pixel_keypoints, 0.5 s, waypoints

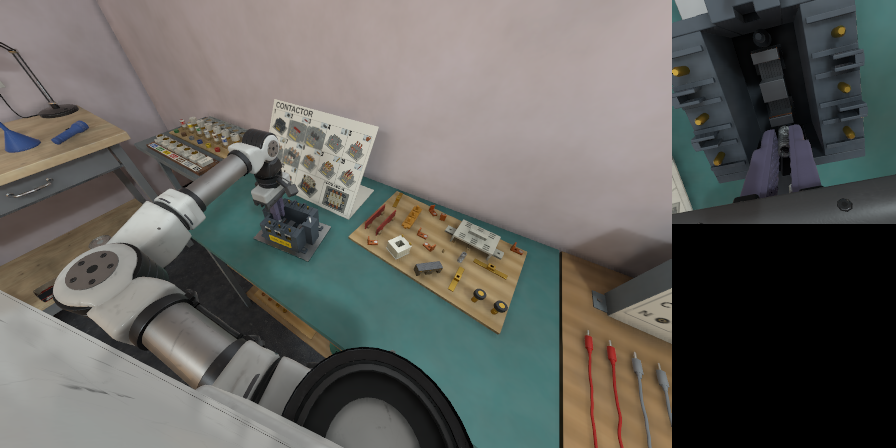R -174 -30 684, 0 68 73, -43 66 -62, 11. Base. Head 20 47. Camera 551, 0 -68 -73

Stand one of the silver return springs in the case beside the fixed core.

R434436501446477507438492495 B500500500
